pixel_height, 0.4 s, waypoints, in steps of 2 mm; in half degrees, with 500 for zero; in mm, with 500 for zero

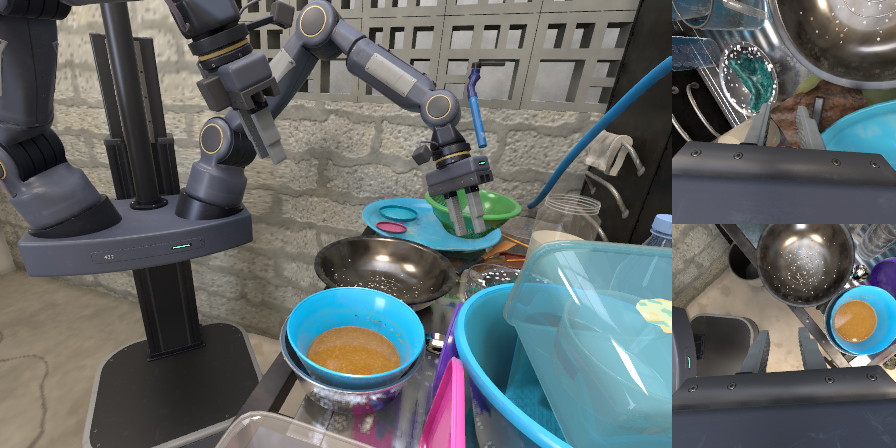R -90 83 478, 33 91 24, 59 0 -81, 34. L 255 231 581, 26 88 -39, -49 47 74, 30. Camera 1108, 1 37 93, 100 -3 0

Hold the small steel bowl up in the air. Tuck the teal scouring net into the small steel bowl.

R269150513500500500500 L455202458500500500500
